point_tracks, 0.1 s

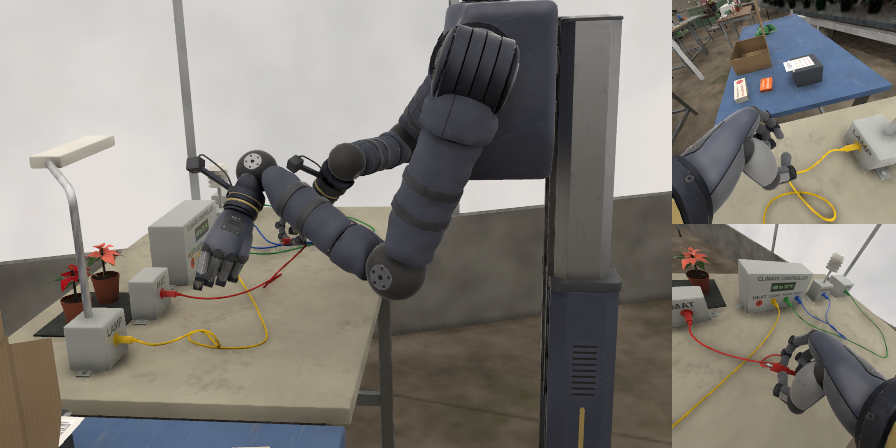R -92 45 1609, -24 97 9, -52 -20 83, 1, tips 19 35 106, 23 56 108, 6 46 61, -10 44 55, -22 43 50. L -226 104 1301, -39 89 25, 1 -27 96, 13, tips 17 -28 106, 17 -67 108, 7 -44 74, -10 -40 66, -21 -40 59. Base. Camera 571, -4 -96 -27
0: (303.7, 188.1, 1.599)
1: (292.6, 246.2, 1.601)
2: (287.7, 243.9, 1.618)
3: (0.019, 0.035, 0.106)
4: (0.023, 0.056, 0.108)
5: (0.006, 0.046, 0.061)
6: (-0.010, 0.044, 0.055)
7: (-0.022, 0.043, 0.050)
10: (223.8, 221.7, 1.270)
11: (200.0, 282.5, 1.317)
12: (196.5, 289.4, 1.285)
13: (0.017, -0.028, 0.106)
14: (0.017, -0.067, 0.108)
15: (0.007, -0.044, 0.074)
16: (-0.010, -0.040, 0.066)
17: (-0.021, -0.040, 0.059)
base: (0.000, 0.000, 0.000)

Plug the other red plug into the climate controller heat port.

0: (303.6, 188.1, 1.598)
1: (292.4, 246.2, 1.601)
2: (287.7, 244.0, 1.617)
3: (0.020, 0.047, 0.099)
4: (0.021, 0.044, 0.101)
5: (0.006, 0.045, 0.062)
6: (-0.011, 0.044, 0.054)
7: (-0.022, 0.042, 0.050)
10: (223.7, 221.7, 1.270)
11: (199.9, 282.6, 1.316)
12: (196.4, 289.4, 1.285)
17: (-0.022, -0.040, 0.059)
